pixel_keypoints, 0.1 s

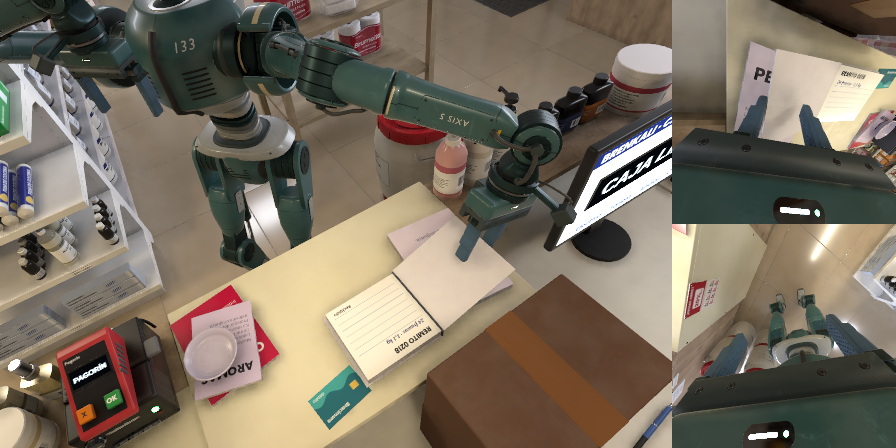R -385 -218 753, 13 62 77, -95 -13 27, 110. L 233 41 678, -17 75 64, -84 23 -49, 46. Camera 656, -13 -62 -77

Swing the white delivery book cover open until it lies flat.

R255232500 L671457527625548520650534522
